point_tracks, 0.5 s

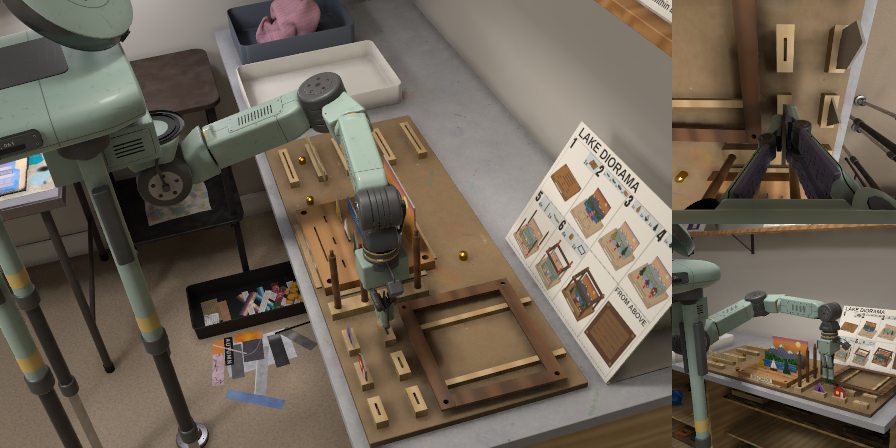R 91 164 1446, 9 77 63, -96 23 -15, 2. Base. Camera 1126, -9 -77 -63
0: (381.1, 263.5, 1.370)
1: (390.0, 309.8, 1.447)
2: (378.7, 312.7, 1.444)
base: (0.000, 0.000, 0.000)

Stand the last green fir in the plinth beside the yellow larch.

0: (370.2, 207.5, 1.332)
1: (379.4, 258.2, 1.409)
2: (368.8, 260.9, 1.406)
